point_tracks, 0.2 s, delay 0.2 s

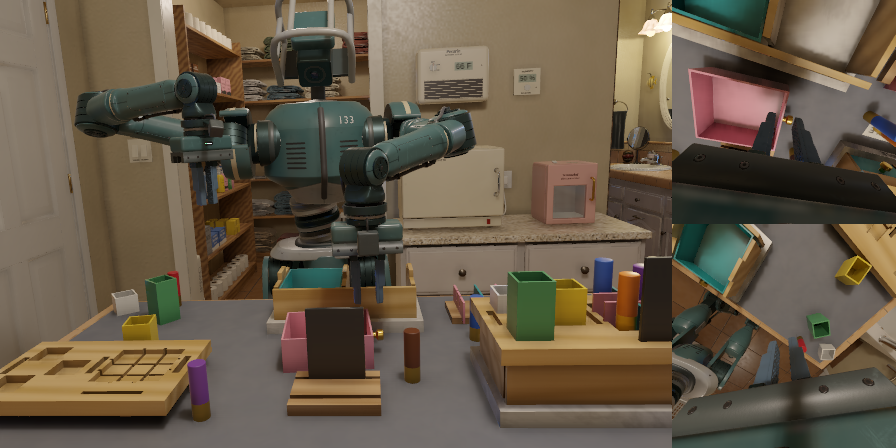R -254 -50 973, 5 98 18, -68 16 -72, 15. L 53 116 807, 5 98 19, 100 -5 0, 24. Base. Camera 365, -4 -98 -18
0: (200.0, 135.6, 0.952)
1: (213.4, 196.3, 0.986)
2: (198.3, 198.5, 0.961)
10: (364.8, 222.0, 0.785)
11: (381.0, 293.5, 0.807)
12: (353.8, 294.7, 0.807)
base: (0.000, 0.000, 0.000)

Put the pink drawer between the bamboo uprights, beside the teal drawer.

0: (199.9, 135.6, 0.952)
1: (213.4, 196.3, 0.986)
2: (198.2, 198.6, 0.961)
10: (364.5, 230.0, 0.789)
11: (380.5, 300.7, 0.812)
12: (353.5, 302.1, 0.812)
